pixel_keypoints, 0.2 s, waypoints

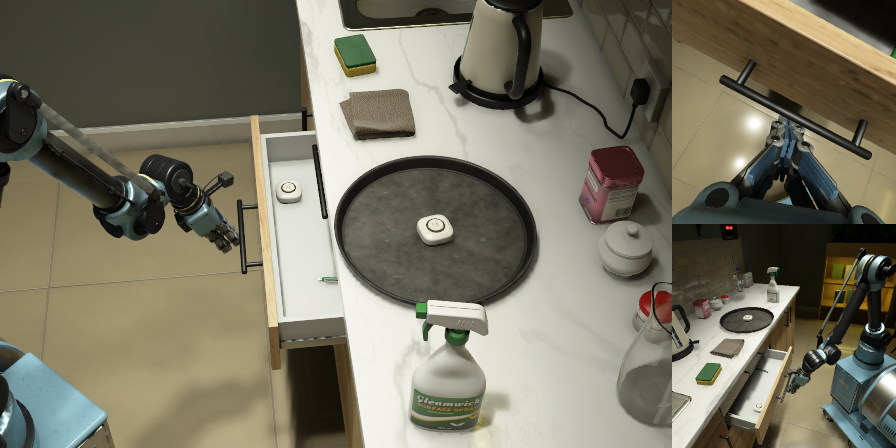R -224 35 2059, 39 49 78, 37 69 -62, 0. Camera 2198, 1 -67 -74

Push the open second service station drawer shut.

R391478502416514503420527501
